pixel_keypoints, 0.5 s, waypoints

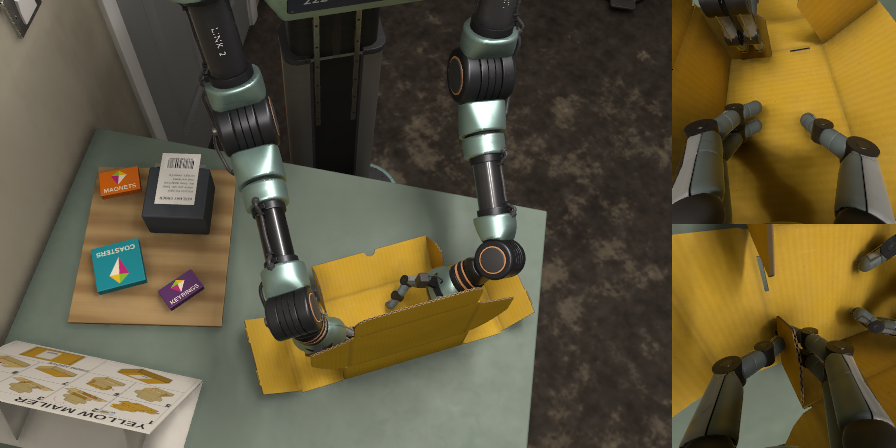R 4 227 1274, 29 38 88, 94 -27 -20, 0, tips 0 -6 143, 12 8 147, -12 9 146. L 112 173 1318, -72 48 50, -16 -81 56, 42, tips 0 27 144, 12 -32 146, -12 -33 146. Base. Camera 1278, 1 -44 -90

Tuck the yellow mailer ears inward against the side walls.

R479662503495688503505684503t500504499i500490495m500490496 L627565473567585473581643465t500514502i500492500m500493500 B500500500
